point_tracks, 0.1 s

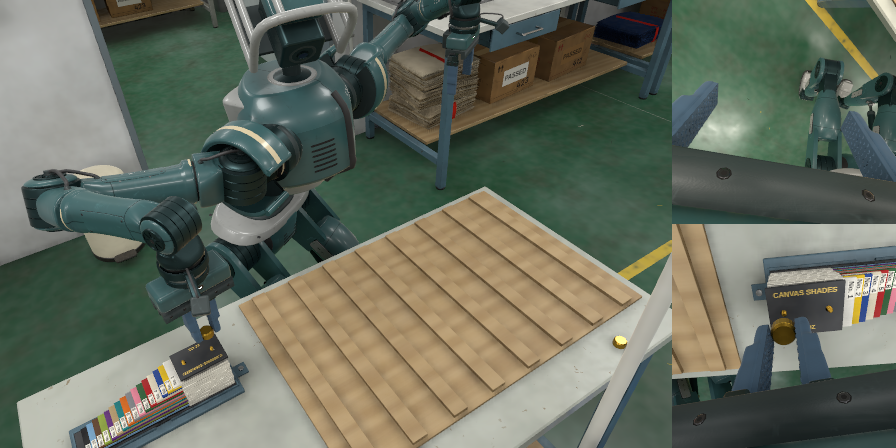R -205 163 816, 5 77 63, -77 43 -47, 21. L 303 -355 1279, 7 77 64, -47 59 -66, 110. Base. Camera 1570, -6 -77 -63
0: (186.2, 272.5, 0.740)
1: (215.6, 320.6, 0.825)
2: (192.4, 334.3, 0.806)
10: (462.9, 29.0, 1.203)
11: (449.9, 89.3, 1.237)
12: (466.5, 67.8, 1.322)
base: (0.000, 0.000, 0.000)

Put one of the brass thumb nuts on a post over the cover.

0: (187.1, 275.2, 0.744)
1: (210.5, 326.2, 0.824)
2: (199.2, 332.9, 0.815)
